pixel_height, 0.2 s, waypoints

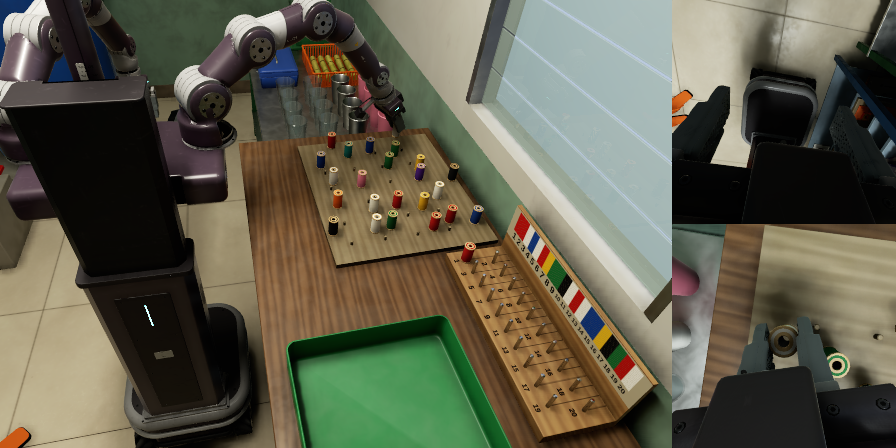R 228 770 1286, 42 87 27, 54 0 -84, 25. L -605 807 1357, 0 100 0, 98 0 21, 94. Base. Camera 862, 3 68 73, 100 -5 0

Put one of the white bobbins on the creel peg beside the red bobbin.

R399118123500501500496 L139112055500500500500 B500500500
